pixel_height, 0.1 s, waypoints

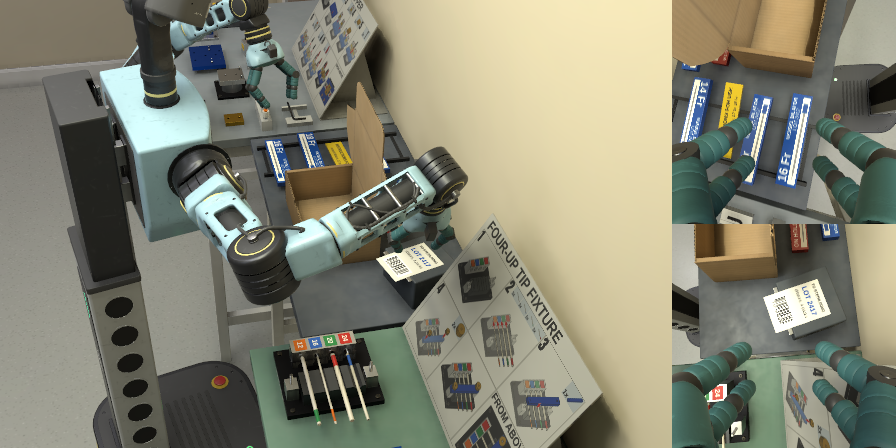R 160 926 1129, -6 91 42, 99 0 15, 51, tips 19 -34 131, 19 33 131, -19 33 131, -19 -33 131. L -119 955 1665, 29 90 -33, -90 14 -41, 51, tips 19 33 131, 19 -34 131, -19 -34 131, -19 34 131. Base. Camera 1157, 1 62 78, 100 -2 0

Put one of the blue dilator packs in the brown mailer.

R414235231501499500500t500500500i500500500m500500500r500500500 L276097202500500500501t500501500i500500500m500500500r500500500 B534527524
